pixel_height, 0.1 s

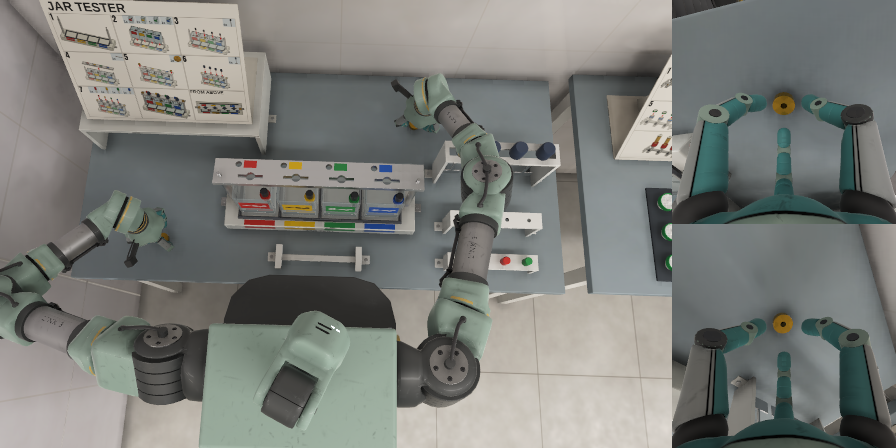R 226 1222 597, 2 97 22, 94 -10 33, 47, tips 0 -31 147, 27 16 146, -27 16 147. L -453 1242 275, 0 100 0, -95 0 -31, 46, tips 0 31 147, 27 -16 146, -27 -16 146. Base. Camera 1283, 0 97 24, 100 0 0

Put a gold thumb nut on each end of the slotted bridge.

R414120042500484498501i500500500m500500500 L158235041500500500501t500500500i501500500m500500500 B500500500
